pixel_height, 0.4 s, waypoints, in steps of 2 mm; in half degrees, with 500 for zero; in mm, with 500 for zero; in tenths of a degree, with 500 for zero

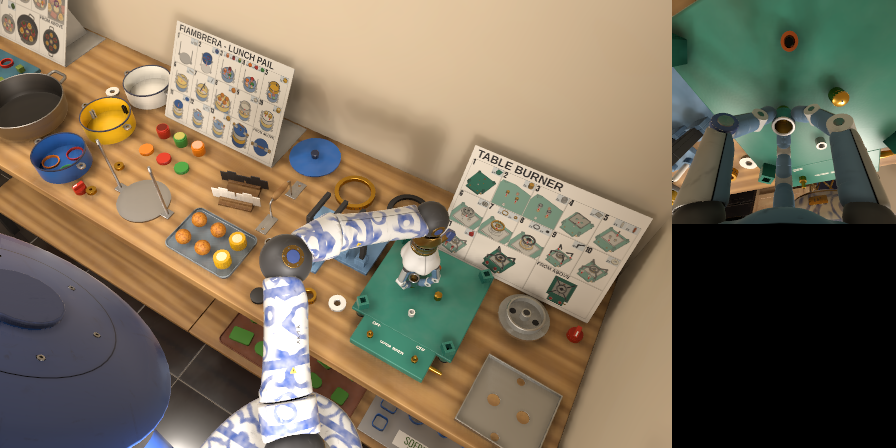R 198 1150 657, -1 100 1, 12 1 -99, 21, tips 0 -19 146, 16 9 146, -17 9 146. Base. Camera 2079, 1 81 58, 100 -1 0

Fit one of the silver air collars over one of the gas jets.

R412281458500500500485t500508497i491495496m510493495 B500500500
